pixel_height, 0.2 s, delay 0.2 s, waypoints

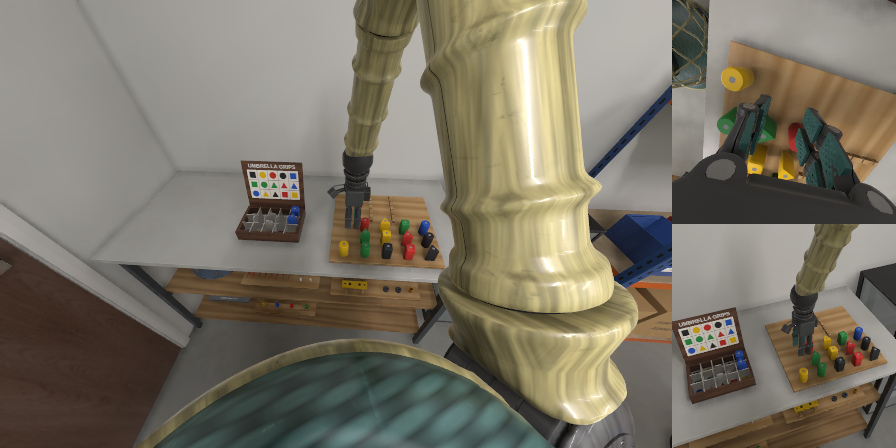R 58 552 563, -1 100 -1, 7 1 100, 44. Base. Head -24 46. Camera 662, 0 72 70, 100 0 0

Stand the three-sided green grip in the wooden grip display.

R364223104501500499500 B500500500 E503500
